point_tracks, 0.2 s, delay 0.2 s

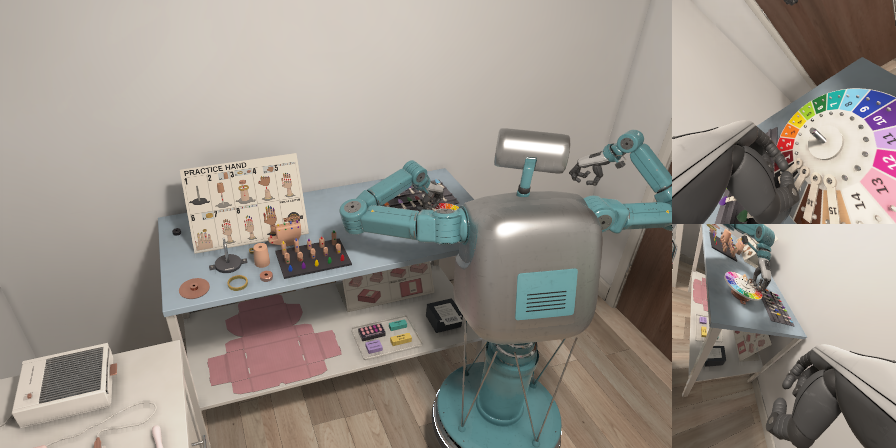R 896 -145 1990, 2 82 58, -81 -33 49, 8, tips 17 31 106, 18 63 108, 6 43 74. L 363 -58 2077, 0 80 60, -76 39 -52, 0, tips 17 -35 106, 19 -53 108, 7 -44 69. Base. Camera 1221, -2 -81 -58
0: (590.3, 153.6, 1.920)
1: (586.0, 184.1, 1.983)
2: (578.2, 181.9, 1.996)
3: (0.017, 0.031, 0.106)
4: (0.018, 0.063, 0.108)
5: (0.006, 0.043, 0.074)
10: (434.4, 180.9, 2.004)
11: (429.0, 208.6, 2.072)
12: (432.5, 206.6, 2.082)
13: (0.017, -0.035, 0.106)
14: (0.019, -0.053, 0.108)
15: (0.007, -0.044, 0.069)
base: (0.000, 0.000, 0.000)

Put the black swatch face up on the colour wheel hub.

0: (590.3, 153.5, 1.920)
1: (586.1, 184.0, 1.983)
2: (578.1, 181.8, 1.996)
10: (434.4, 180.4, 2.003)
11: (428.3, 208.5, 2.068)
12: (433.3, 205.7, 2.083)
13: (0.017, -0.029, 0.107)
14: (0.018, -0.062, 0.108)
15: (0.007, -0.044, 0.070)
